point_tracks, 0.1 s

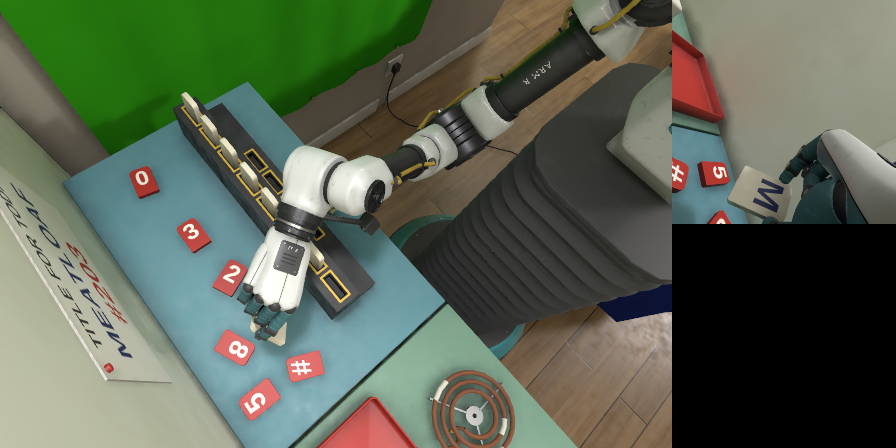R -106 138 591, -47 66 58, 1 66 -75, 22, tips 15 21 124, 15 72 125, 7 45 63, -10 42 56, -22 41 51. Base. Camera 738, 11 -38 -92
0: (296.8, 267.8, 0.521)
1: (264.3, 305.3, 0.606)
2: (260.6, 329.2, 0.575)
3: (0.015, 0.021, 0.124)
4: (0.015, 0.072, 0.125)
5: (0.007, 0.045, 0.063)
6: (-0.010, 0.042, 0.056)
7: (-0.022, 0.041, 0.051)
base: (0.000, 0.000, 0.000)

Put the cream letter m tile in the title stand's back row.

0: (296.9, 266.5, 0.521)
1: (263.9, 308.6, 0.600)
2: (261.6, 323.6, 0.580)
3: (0.015, 0.033, 0.122)
4: (0.016, 0.061, 0.123)
5: (0.007, 0.045, 0.062)
6: (-0.010, 0.042, 0.057)
7: (-0.021, 0.041, 0.052)
base: (0.000, 0.016, 0.000)
